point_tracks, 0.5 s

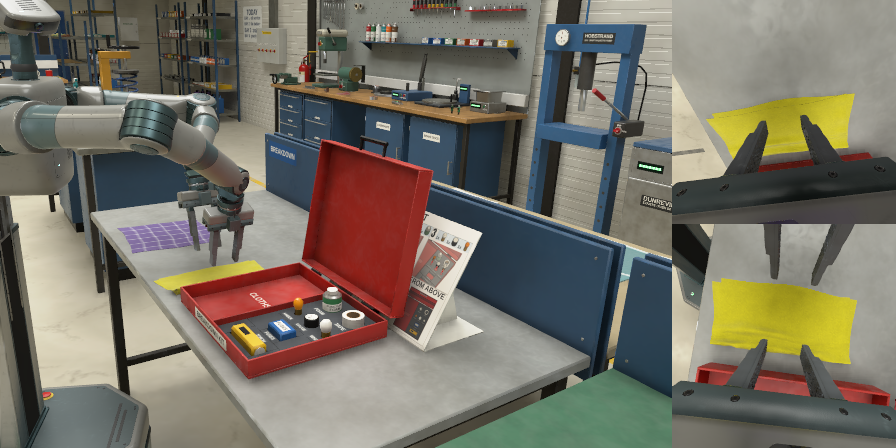R -315 97 1668, -18 83 53, 84 -15 52, 55. L -383 62 1770, 11 99 10, 84 -15 52, 55. Base. Camera 1513, 2 -95 -31
0: (226.9, 222.2, 1.605)
1: (210.5, 260.0, 1.649)
2: (235.6, 255.2, 1.688)
10: (201.2, 203.9, 1.757)
11: (218.5, 241.6, 1.789)
12: (194.6, 245.9, 1.751)
base: (0.000, 0.000, 0.000)

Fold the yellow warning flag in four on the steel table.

0: (226.8, 236.0, 1.614)
1: (210.6, 273.2, 1.658)
2: (235.6, 268.2, 1.697)
10: (201.4, 216.9, 1.765)
11: (218.7, 254.3, 1.796)
12: (194.8, 258.7, 1.758)
